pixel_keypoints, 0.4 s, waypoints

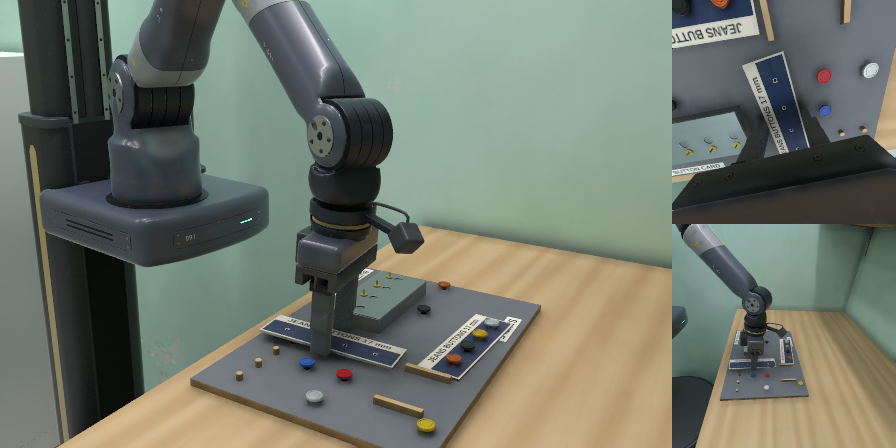R -4 120 736, -8 95 32, -42 26 -87, 48. Camera 355, 2 -96 -29

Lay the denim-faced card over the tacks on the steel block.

R504486495508624492483656497
